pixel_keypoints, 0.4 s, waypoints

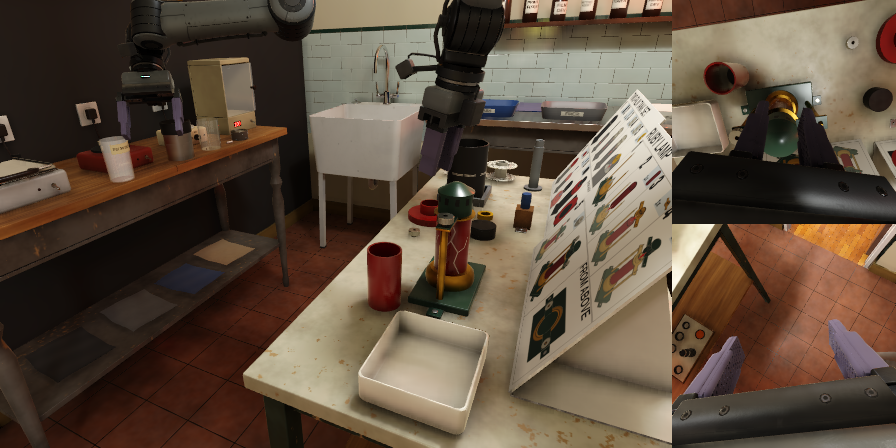R -381 -195 884, 15 97 -18, -98 12 -18, 94. L 164 -98 695, -12 85 51, 72 -28 64, 34. Base. Camera 415, -4 -91 -40

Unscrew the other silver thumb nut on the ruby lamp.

R313281500 L616322411619440401598454399 B500500500
